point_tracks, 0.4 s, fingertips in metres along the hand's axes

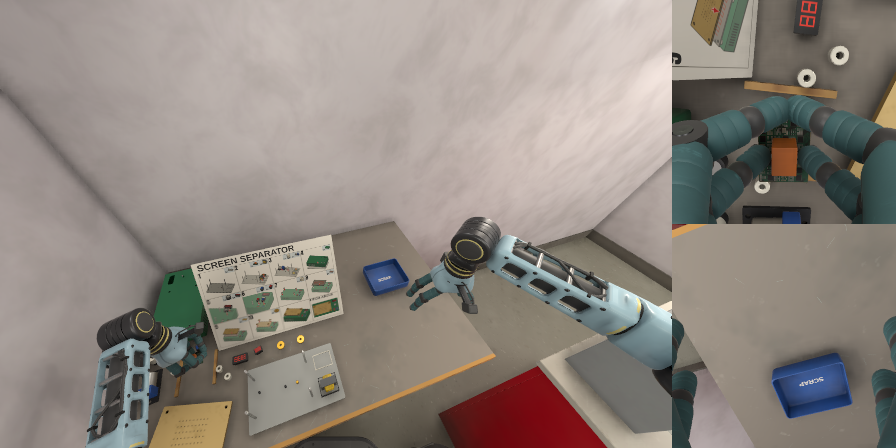R 258 190 565, 0 73 68, -100 0 0, 112, tips 19 -66 131, 19 66 131, -19 66 131, -19 -66 131. L -385 362 620, 18 66 73, 40 63 -67, 0, tips 19 8 128, 19 -4 126, -19 -16 132, -19 17 131. Base. Head 0 43. Camera 792, 0 -73 -68
0: (454.6, 270.5, 0.483)
1: (463.4, 298.3, 0.565)
2: (411.2, 298.4, 0.565)
3 thumb: (0.019, -0.066, 0.131)
4 index: (0.019, 0.066, 0.131)
5 middle: (-0.019, 0.066, 0.131)
6 ring: (-0.019, -0.066, 0.131)
10: (163.6, 342.1, 0.532)
11: (195.6, 357.6, 0.613)
12: (195.8, 350.2, 0.626)
13 thumb: (0.019, 0.008, 0.128)
14 index: (0.019, -0.004, 0.126)
15 middle: (-0.019, -0.016, 0.132)
16 ring: (-0.019, 0.017, 0.131)
base: (0.000, 0.000, 0.000)
head: (0.000, 0.751)

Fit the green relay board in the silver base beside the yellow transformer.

0: (454.6, 270.4, 0.483)
1: (463.3, 298.1, 0.566)
2: (411.2, 298.3, 0.565)
10: (159.0, 339.1, 0.515)
11: (192.7, 355.7, 0.595)
12: (192.9, 348.2, 0.609)
13 thumb: (0.019, 0.002, 0.125)
14 index: (0.019, 0.004, 0.122)
15 middle: (-0.019, 0.007, 0.121)
16 ring: (-0.019, -0.006, 0.120)
